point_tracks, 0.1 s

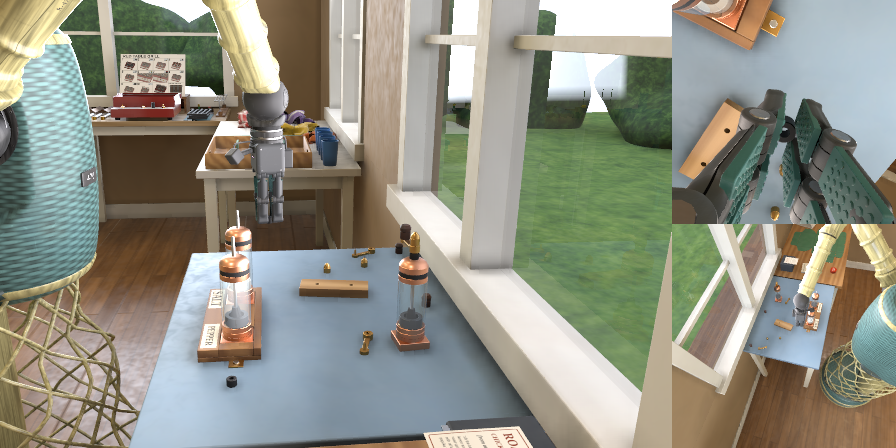R -136 -23 1235, 0 95 31, -29 -29 91, 11. Base. Camera 1310, 1 -95 -30
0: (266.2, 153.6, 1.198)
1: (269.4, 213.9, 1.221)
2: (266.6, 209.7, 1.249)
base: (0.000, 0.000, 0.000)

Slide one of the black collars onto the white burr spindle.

0: (256.3, 138.5, 1.153)
1: (258.9, 200.7, 1.180)
2: (257.1, 198.0, 1.199)
